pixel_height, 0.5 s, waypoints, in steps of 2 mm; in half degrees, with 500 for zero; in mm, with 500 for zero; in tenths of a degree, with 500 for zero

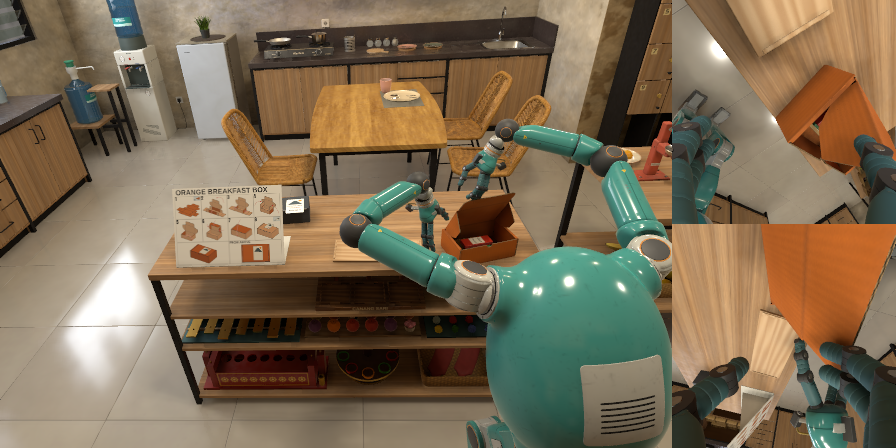R 410 739 1338, -44 90 5, 23 17 -96, 63, tips 0 -41 146, 12 40 147, -12 40 147. L 303 858 1254, 36 92 15, 53 -34 78, 126, tips 0 73 145, 12 -73 147, -12 -72 147. Base. Camera 1813, -3 54 84, 100 6 0

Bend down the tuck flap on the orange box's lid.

R466188537500500500501t500500500i500501500m500500500 L436230468456455452500t500501500i500500500m500499500 B500500500
